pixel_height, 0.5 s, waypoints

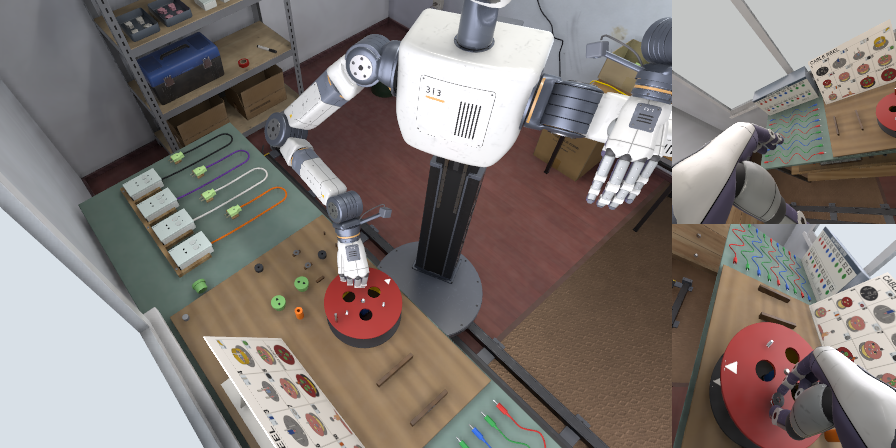R -7 1074 584, 0 100 0, 15 0 -99, 6, tips 15 32 124, 16 61 126, 7 44 70, -10 41 62, -22 40 56. L 422 609 523, 0 100 0, 46 0 89, 96, tips 15 12 123, 21 -106 124, 4 -106 125, -13 -107 122, -28 -104 102. Base. Camera 1177, -5 81 58, 100 7 0

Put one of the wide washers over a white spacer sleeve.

R359279100500500500496t501502500i500498500m500500500r500500499l500500500 L601173568 B500500500
